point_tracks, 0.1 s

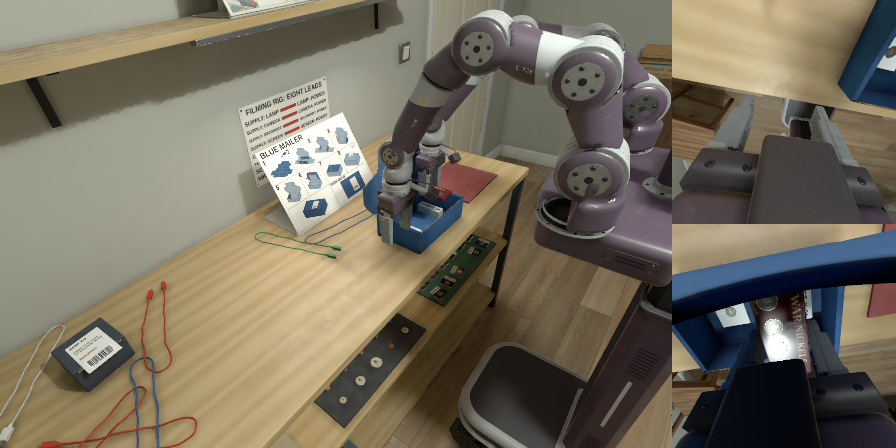R 296 -116 1185, 10 81 58, 68 -48 56, 54. L 155 19 961, 8 82 57, 67 -47 58, 70. Base. Camera 751, -9 -81 -58
0: (430.0, 151.8, 1.115)
1: (421.7, 191.5, 1.164)
2: (434.2, 181.5, 1.206)
10: (395.7, 189.9, 0.892)
11: (405.2, 222.2, 0.987)
12: (385.0, 239.0, 0.935)
base: (0.000, 0.000, 0.000)

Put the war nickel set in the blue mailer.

0: (424.8, 155.0, 1.107)
1: (417.6, 194.0, 1.160)
2: (427.9, 185.8, 1.194)
10: (395.8, 189.9, 0.892)
11: (405.2, 222.1, 0.987)
12: (385.0, 239.0, 0.935)
